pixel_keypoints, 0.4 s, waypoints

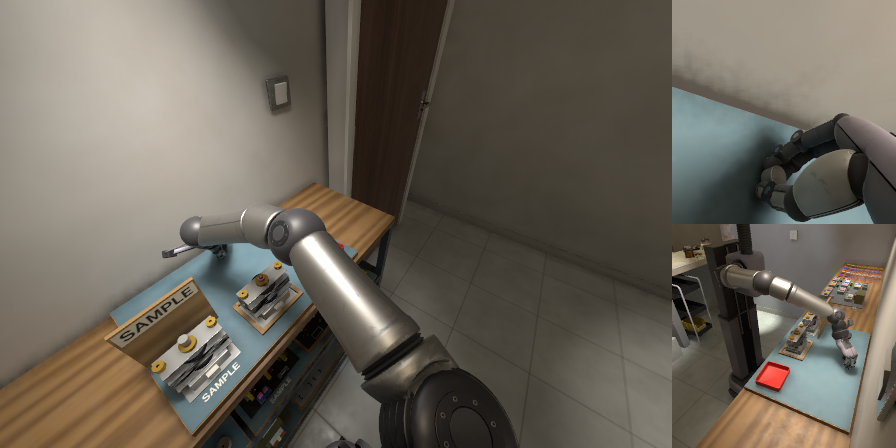R -341 87 723, 0 74 67, -24 -65 72, 9, tips 13 29 104, 20 50 106, 5 51 105, -8 36 47. Base. Camera 583, 0 -74 -67

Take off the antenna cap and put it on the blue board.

R371497502385549497386534507t500493500i500508500m500507500r500500502 B500500500
